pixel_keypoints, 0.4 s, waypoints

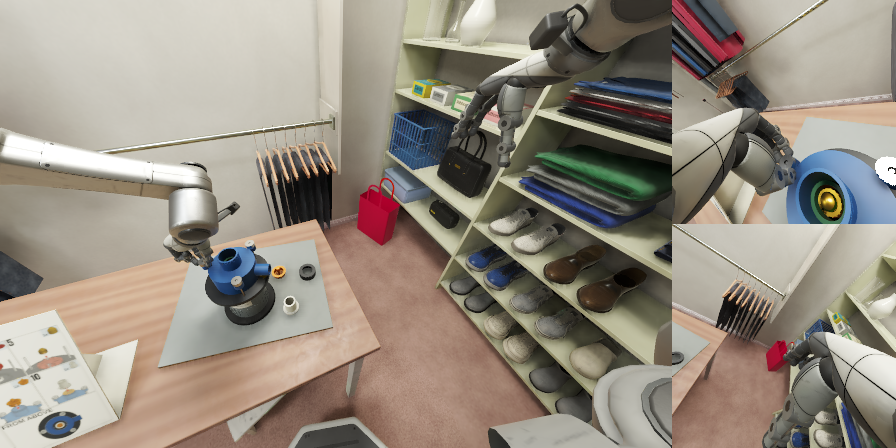R 261 -146 410, 0 74 68, -13 -67 73, 104, tips 9 -10 133, 25 112 135, 7 113 135, -11 113 131. L -350 96 589, 0 74 68, 91 28 -30, 15, tips 16 -35 133, 26 -66 135, 6 -66 135, -11 -44 69. Base. Camera 699, 0 -73 -68

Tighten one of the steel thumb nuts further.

R676260497663403498622361498 L345504497368555500364550497t505459480i496522491m499520489r500500495 B500500500
